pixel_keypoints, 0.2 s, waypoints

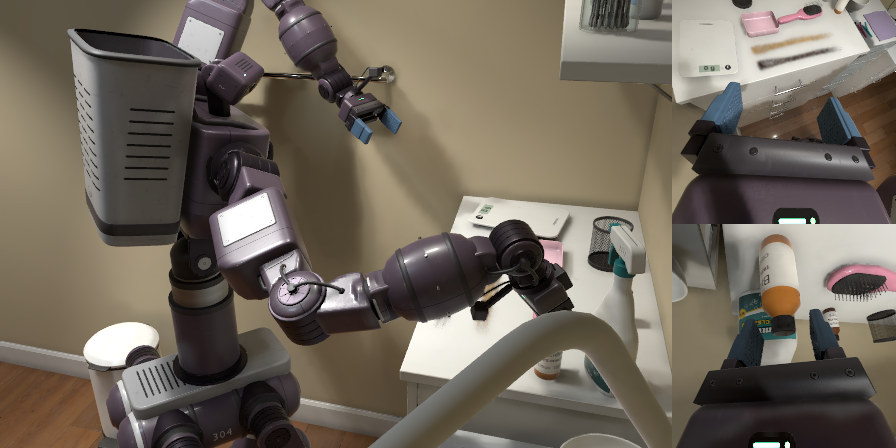R 366 160 1106, 52 71 47, -22 -42 88, 58. L 107 -224 1598, 63 69 -36, -71 32 -63, 94. Camera 741, -3 -90 -43

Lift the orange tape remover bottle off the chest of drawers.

R690569500725652516712633484 L512313500
